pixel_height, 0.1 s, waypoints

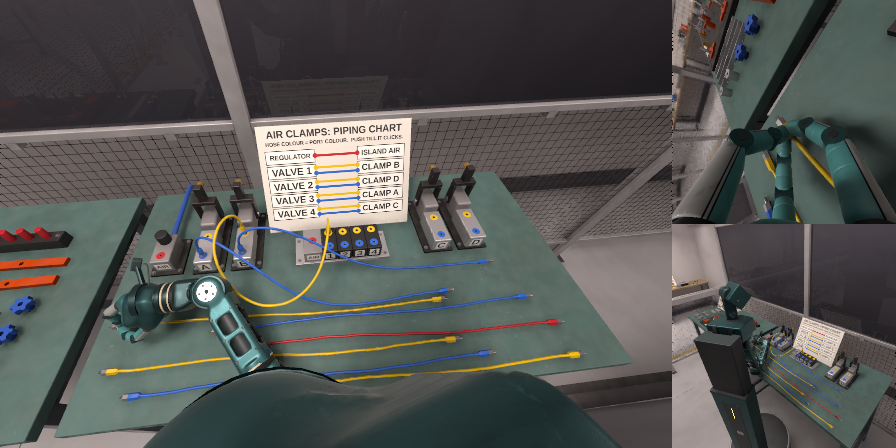R -477 606 206, -78 62 -12, 61 79 9, 0, tips 0 0 148, 10 6 151, -10 6 150. Base. Head -34 51. Camera 649, 0 78 63, 100 0 0

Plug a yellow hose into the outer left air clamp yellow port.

R117320057500500500533t500522483i467481469m533481470 B500500500 E503500
